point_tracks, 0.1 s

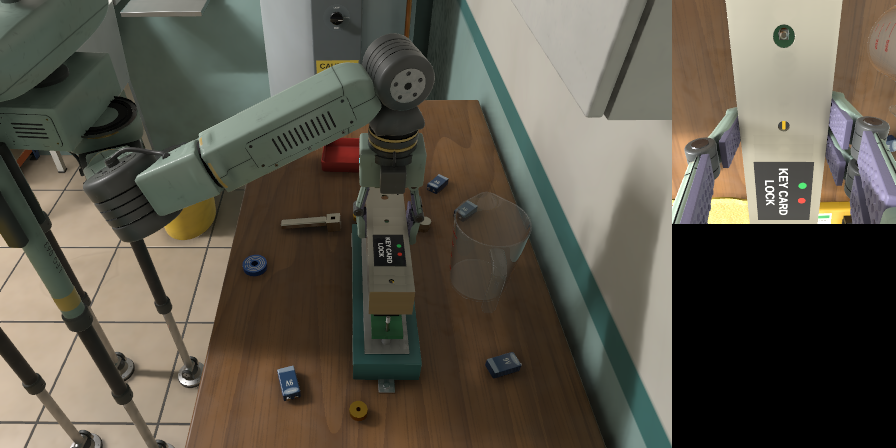R 75 3 764, 2 73 68, 100 0 -3, 58. Base. Camera 702, -2 -73 -68
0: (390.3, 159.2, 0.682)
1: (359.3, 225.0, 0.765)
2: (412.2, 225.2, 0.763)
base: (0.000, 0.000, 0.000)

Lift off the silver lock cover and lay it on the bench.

0: (382.1, 149.0, 0.665)
1: (354.0, 217.6, 0.747)
2: (402.6, 217.7, 0.745)
